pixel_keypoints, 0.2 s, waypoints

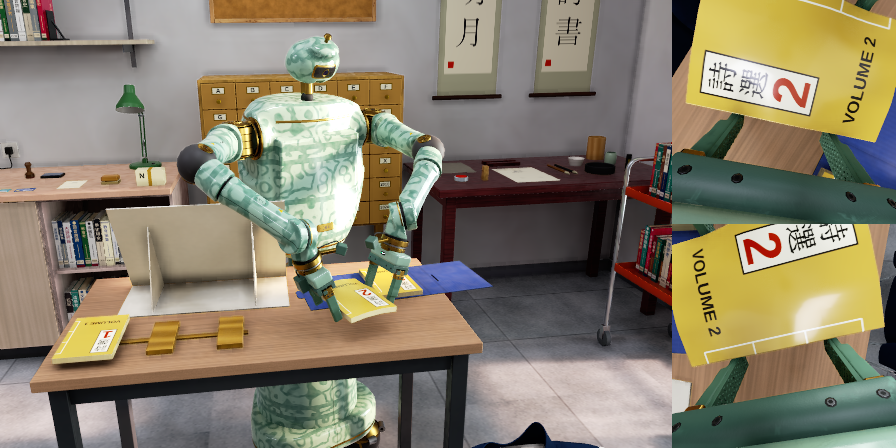R -21 202 1380, 32 84 44, 48 26 -84, 91. L 107 178 1445, -28 95 14, -48 -26 84, 91. Base. Camera 672, -1 -95 -30

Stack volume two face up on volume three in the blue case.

R474563500481610501502637501 L554537499529592499552616499 B500502504
